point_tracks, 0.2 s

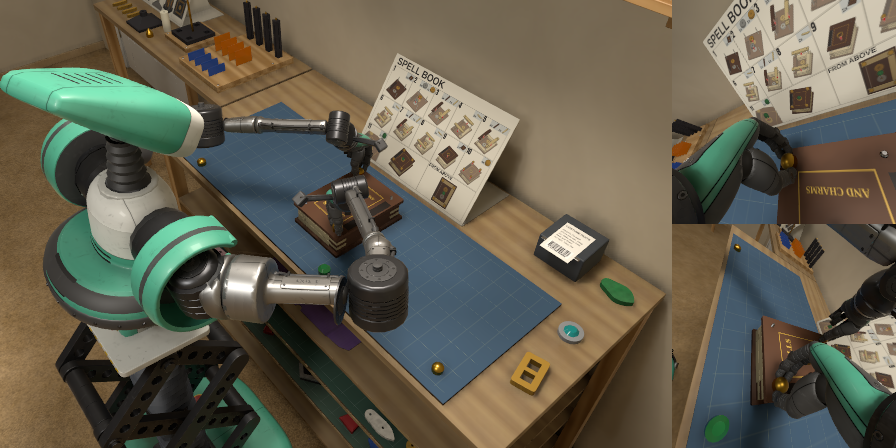R 2 4 1420, 2 73 68, -15 -67 72, 18, tips 14 31 124, 24 63 125, 7 65 125, -10 41 57, -22 41 52. L 61 -142 1570, -2 71 71, -44 63 -64, 19, tips 15 -29 124, 23 -64 125, 6 -63 125, -10 -41 57, -21 -41 52. Base. Camera 1081, 0 -72 -70
0: (334.8, 185.5, 1.338)
1: (337.2, 230.2, 1.406)
2: (334.8, 219.2, 1.434)
3: (0.014, 0.031, 0.124)
4: (0.024, 0.063, 0.125)
5: (0.007, 0.065, 0.125)
6: (-0.010, 0.041, 0.057)
7: (-0.022, 0.041, 0.052)
10: (360.4, 131.3, 1.485)
11: (355.1, 173.0, 1.557)
12: (361.3, 164.5, 1.582)
13: (0.015, -0.029, 0.124)
14: (0.023, -0.064, 0.125)
15: (0.006, -0.063, 0.125)
16: (-0.010, -0.041, 0.057)
17: (-0.021, -0.041, 0.052)
base: (0.000, 0.000, 0.000)

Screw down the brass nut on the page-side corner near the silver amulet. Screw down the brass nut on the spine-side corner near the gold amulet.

0: (335.3, 185.1, 1.339)
1: (335.0, 228.1, 1.412)
2: (337.1, 221.5, 1.429)
3: (0.016, 0.040, 0.122)
4: (0.023, 0.059, 0.124)
5: (0.006, 0.060, 0.123)
6: (-0.010, 0.043, 0.056)
7: (-0.021, 0.042, 0.051)
10: (360.3, 131.4, 1.486)
11: (355.1, 170.8, 1.564)
12: (361.5, 166.9, 1.576)
13: (0.015, -0.040, 0.121)
14: (0.023, -0.059, 0.124)
15: (0.006, -0.059, 0.123)
16: (-0.011, -0.042, 0.056)
17: (-0.021, -0.042, 0.051)
